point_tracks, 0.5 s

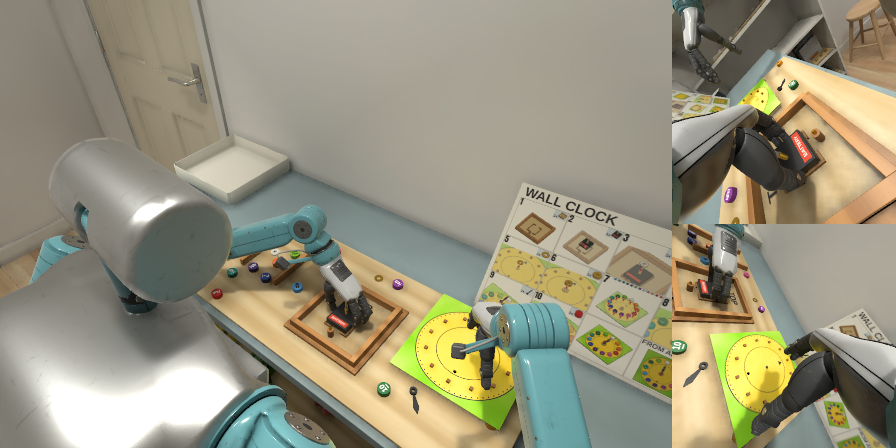R 248 219 753, 4 78 62, 9 -63 78, 96, tips 15 -12 123, 21 106 124, 4 106 125. L 20 199 968, 5 78 62, -76 -38 53, 51, tips 15 -13 124, 21 -79 125, 4 -79 125. Base. Camera 801, -4 -78 -62
0: (491.8, 303.8, 0.678)
1: (485.1, 380.6, 0.708)
2: (473.7, 323.0, 0.798)
3: (0.015, -0.012, 0.123)
4: (0.021, 0.106, 0.124)
5: (0.004, 0.106, 0.125)
10: (342.3, 274.6, 0.893)
11: (332.1, 305.3, 0.987)
12: (356.8, 320.9, 0.949)
13: (0.015, -0.013, 0.124)
14: (0.021, -0.079, 0.125)
15: (0.004, -0.079, 0.125)
base: (0.000, 0.000, 0.000)

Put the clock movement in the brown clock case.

10: (342.3, 276.4, 0.897)
11: (331.4, 306.3, 0.992)
12: (357.8, 323.0, 0.952)
13: (0.015, -0.010, 0.124)
14: (0.021, -0.082, 0.125)
15: (0.004, -0.082, 0.125)
